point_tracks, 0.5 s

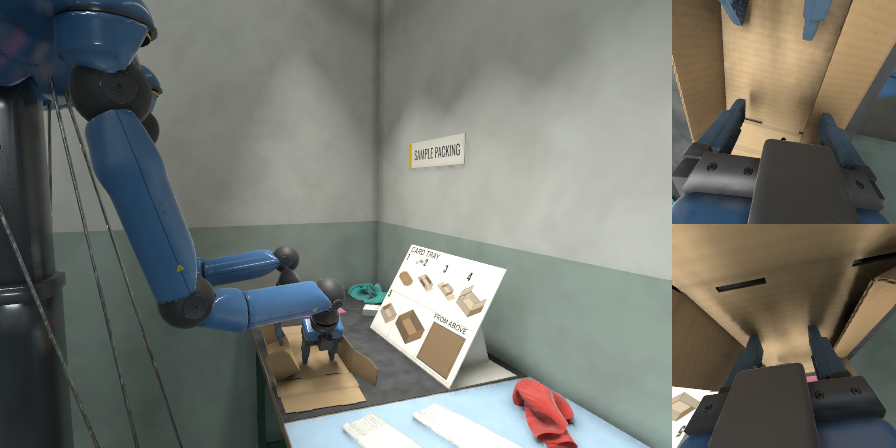R -47 342 1046, -13 81 57, -96 3 -27, 60. L -105 315 1134, 15 98 14, -95 18 -25, 94. Base. Camera 462, -1 -100 -10
0: (322.4, 323.5, 0.977)
1: (331.9, 352.4, 1.057)
2: (302.1, 356.2, 1.035)
10: (290.9, 293.9, 1.118)
11: (278.0, 339.6, 1.120)
12: (317.4, 329.5, 1.148)
base: (0.000, 0.000, 0.000)

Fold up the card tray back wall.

0: (322.4, 326.4, 0.979)
1: (332.0, 355.3, 1.058)
2: (302.0, 359.2, 1.036)
10: (286.5, 288.9, 1.113)
11: (274.3, 334.9, 1.116)
12: (313.7, 324.3, 1.144)
